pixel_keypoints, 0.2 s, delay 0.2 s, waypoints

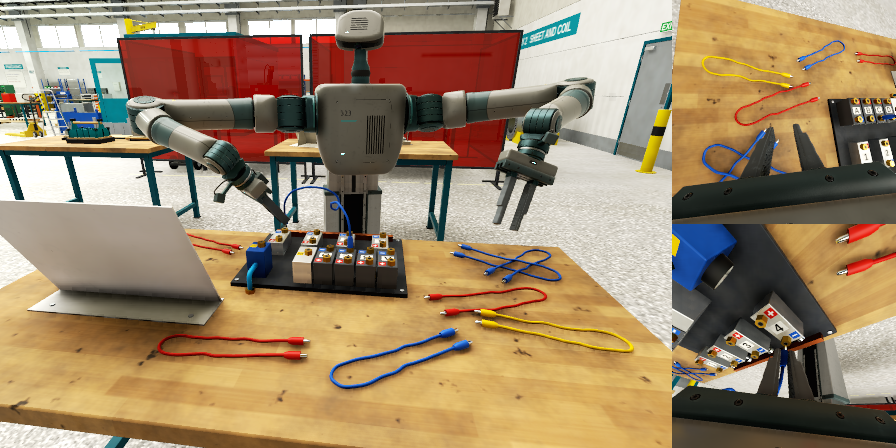R -161 -17 1074, 51 60 62, -58 -29 76, 13. L 416 -3 865, -34 94 -1, -94 -34 -5, 34. Base. Camera 1327, 0 -93 -36

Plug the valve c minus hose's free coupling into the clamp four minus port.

R421456503448496507445493498 L684428500660492500677501500
